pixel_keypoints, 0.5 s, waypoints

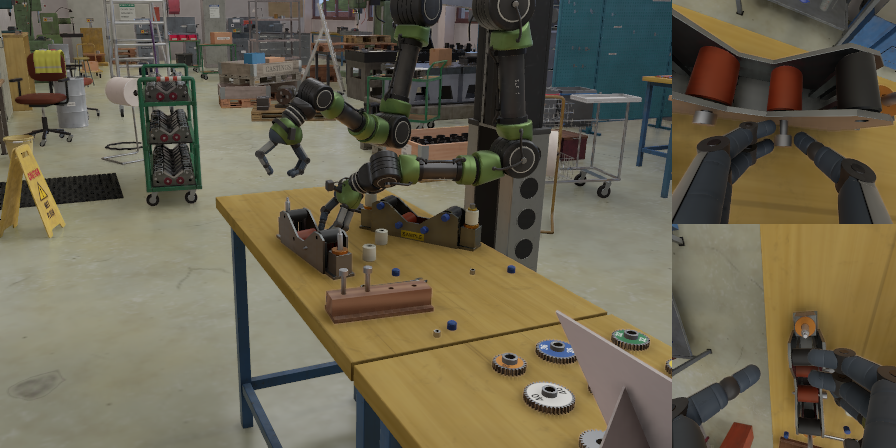R -147 -128 1771, -14 97 19, 88 3 47, 45, tips 0 -31 129, 12 31 131, -12 30 131. L -28 18 1756, -54 83 15, -45 -43 78, 20, tips 0 19 145, 12 -17 146, -12 -18 147. Base. Camera 595, 0 -95 -30

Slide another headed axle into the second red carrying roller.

R450360500434426501454428499t500500500i500499500m500500500 L520452502491503504500515500t500501500i500498500m500499500 B500500500
